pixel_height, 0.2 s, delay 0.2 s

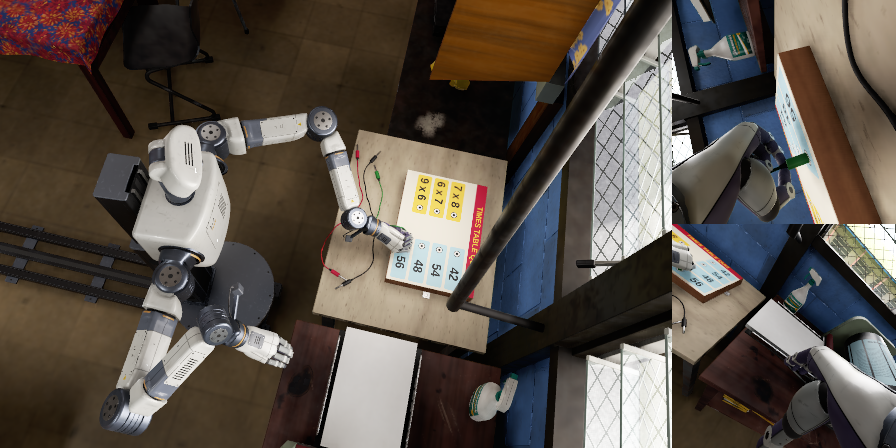R -142 1389 249, 0 100 0, 97 0 -24, 96, tips 15 -12 123, 21 106 124, 4 106 125, -13 107 122, -28 104 102. L 294 1602 650, 79 46 40, -45 0 89, 0, tips 17 -36 106, 19 -54 107, 7 -45 65, -10 -42 58, -22 -41 53. Base. Camera 1682, 3 92 40, 100 -3 0

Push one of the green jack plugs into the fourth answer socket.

R267344292 L409236080500500500507t500505500i499491501m499501508r500501507l500501504 B500500500
